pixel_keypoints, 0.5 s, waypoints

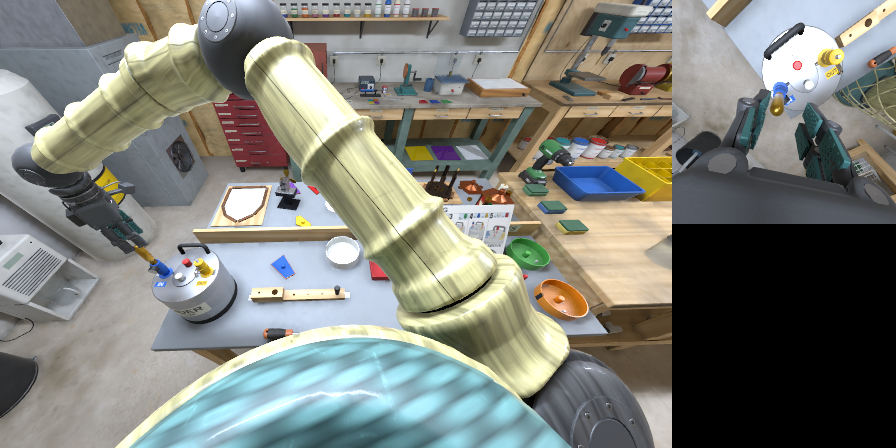R -557 38 609, -1 66 75, 65 58 -50, 45. Base. Head -20 48. Camera 860, 0 -67 -74

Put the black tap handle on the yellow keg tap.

R326486549342525525358533559 B500500500 E501500
